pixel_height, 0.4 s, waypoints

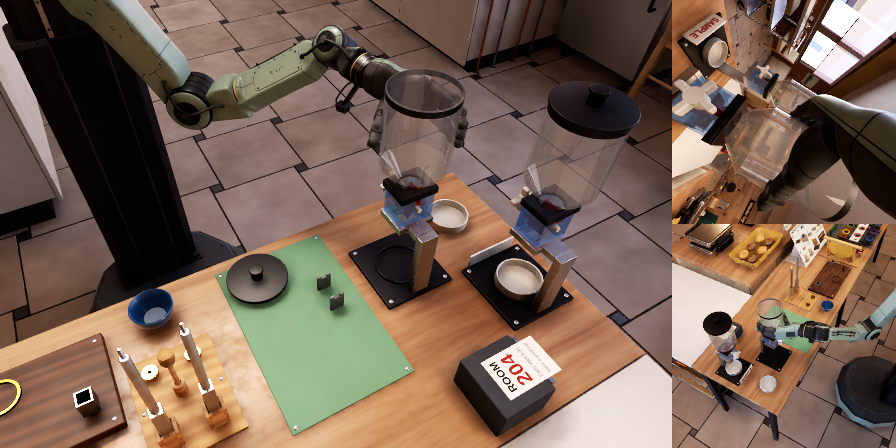R 140 538 707, 7 14 -99, 100 0 7, 115, tips 19 -18 146, 27 129 147, 5 127 149, -15 127 145. Camera 878, 0 73 69, 100 0 0

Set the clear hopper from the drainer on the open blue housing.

R412128339500500500500t501490494i501512491m500513492r499513492
